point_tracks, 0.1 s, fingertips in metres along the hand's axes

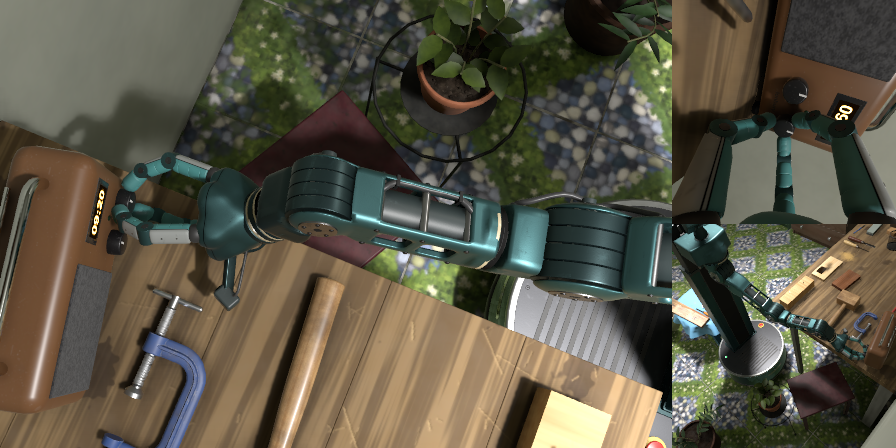R -225 -23 773, -97 -12 23, -15 -44 -89, 23, tips 0 -20 152, 17 10 152, -17 10 152. Camera 822, 2 -15 -99
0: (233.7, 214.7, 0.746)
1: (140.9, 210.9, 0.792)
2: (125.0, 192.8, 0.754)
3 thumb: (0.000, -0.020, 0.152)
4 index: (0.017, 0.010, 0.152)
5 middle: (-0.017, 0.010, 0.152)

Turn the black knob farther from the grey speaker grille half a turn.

0: (233.4, 215.1, 0.746)
1: (137.8, 208.1, 0.785)
2: (128.2, 196.0, 0.762)
3 thumb: (0.000, -0.006, 0.145)
4 index: (0.000, 0.001, 0.142)
5 middle: (0.001, -0.001, 0.142)
